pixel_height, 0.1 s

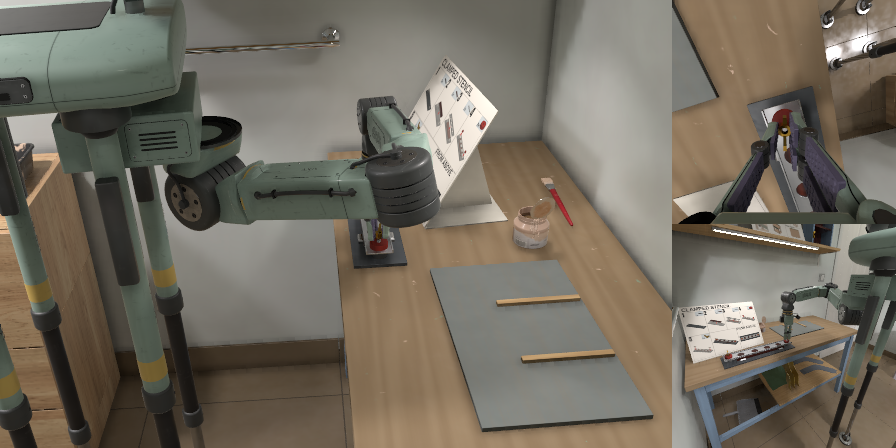R 59 736 1284, 0 100 0, -97 0 23, 13. Base. Camera 809, -2 49 87, 100 4 0

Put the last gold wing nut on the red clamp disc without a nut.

R378229070500500500493
